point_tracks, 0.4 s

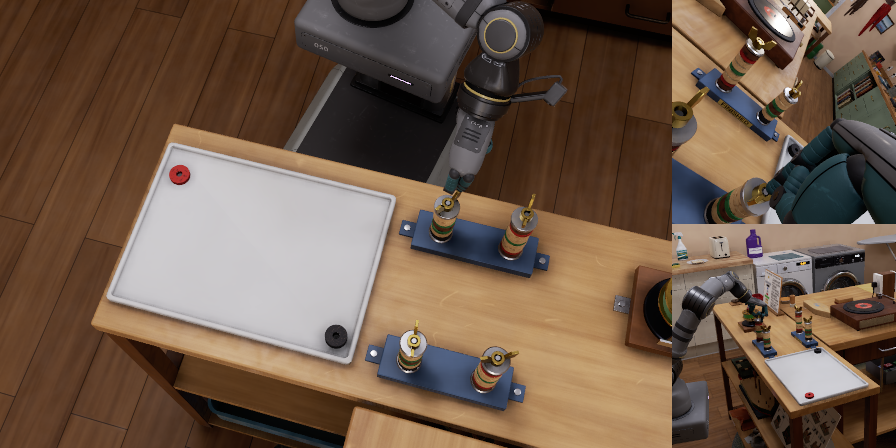R 168 -55 1058, 1 42 91, -45 81 -37, 0, tips 18 37 68, 14 44 106, 5 37 63. Base. Camera 1107, -2 -40 -92
0: (475.5, 135.1, 0.949)
1: (464.6, 175.8, 1.062)
2: (458.7, 187.8, 1.054)
3: (0.018, 0.037, 0.068)
4: (0.014, 0.044, 0.106)
5: (0.005, 0.037, 0.063)
base: (0.000, 0.000, 0.000)

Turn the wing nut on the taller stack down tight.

0: (530.5, 127.5, 0.930)
1: (509.2, 182.7, 1.035)
2: (506.0, 194.4, 1.024)
4: (0.015, 0.041, 0.105)
5: (0.005, 0.036, 0.063)
